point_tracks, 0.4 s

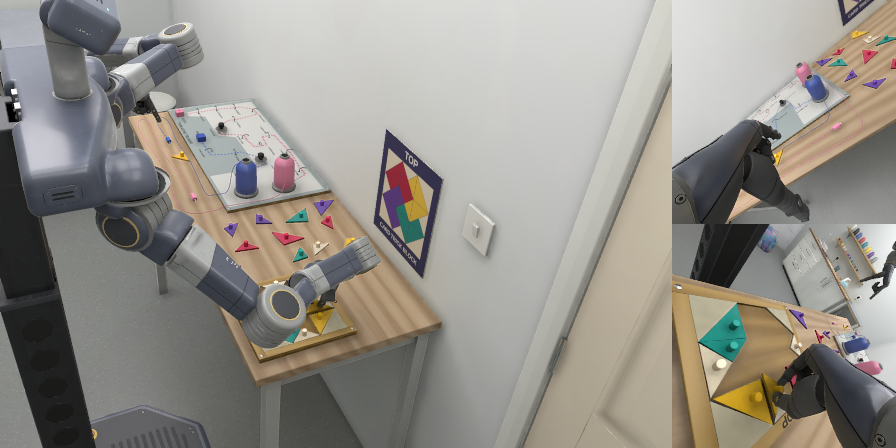R -50 187 1552, 2 70 72, -89 -31 33, 2, tips 15 34 125, 16 57 125, 6 45 67, -10 41 59, -22 40 54. L -569 -295 1838, -8 81 58, -89 20 -40, 72, tips 15 12 123, 15 -106 124, 6 -44 74, -10 -40 66, -22 -39 60. Base. Camera 1094, 8 -81 -58
0: (312.3, 267.9, 1.466)
1: (318.4, 301.4, 1.548)
2: (310.6, 298.3, 1.555)
3: (0.015, 0.034, 0.125)
4: (0.016, 0.057, 0.125)
5: (0.006, 0.045, 0.067)
6: (-0.010, 0.041, 0.059)
7: (-0.022, 0.040, 0.054)
10: (133.0, 81.4, 1.768)
11: (121.0, 122.8, 1.819)
12: (153.5, 118.4, 1.856)
13: (0.015, 0.012, 0.123)
14: (0.015, -0.106, 0.124)
15: (0.006, -0.044, 0.074)
16: (-0.010, -0.040, 0.066)
17: (-0.022, -0.039, 0.060)
base: (0.000, 0.000, 0.000)

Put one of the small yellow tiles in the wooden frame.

0: (315.7, 270.2, 1.470)
1: (321.4, 303.3, 1.553)
2: (314.1, 300.4, 1.559)
3: (0.016, 0.040, 0.122)
4: (0.017, 0.051, 0.124)
6: (-0.011, 0.041, 0.059)
7: (-0.021, 0.040, 0.054)
10: (132.9, 81.5, 1.768)
11: (120.9, 122.9, 1.819)
12: (153.4, 118.4, 1.856)
15: (0.006, -0.043, 0.075)
17: (-0.021, -0.039, 0.060)
